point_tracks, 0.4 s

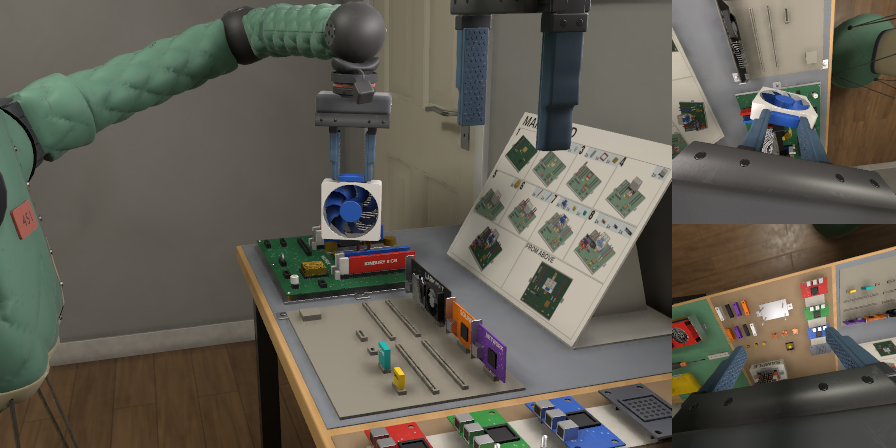R 124 -75 513, 2 96 28, -26 -26 93, 110. L 25 -80 1103, -2 96 30, -99 -5 9, 39. Base. Camera 435, -2 -96 -28
0: (516.3, -60.3, 0.479)
1: (557.1, 131.7, 0.452)
2: (468.0, 108.2, 0.573)
10: (353.0, 92.7, 1.067)
11: (332.1, 170.3, 1.106)
12: (370.1, 171.9, 1.100)
base: (0.000, 0.000, 0.000)

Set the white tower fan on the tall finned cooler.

0: (515.9, -60.4, 0.479)
1: (556.8, 131.8, 0.452)
2: (467.7, 108.3, 0.573)
10: (335.0, 91.9, 1.087)
11: (320.0, 166.9, 1.134)
12: (348.6, 170.2, 1.116)
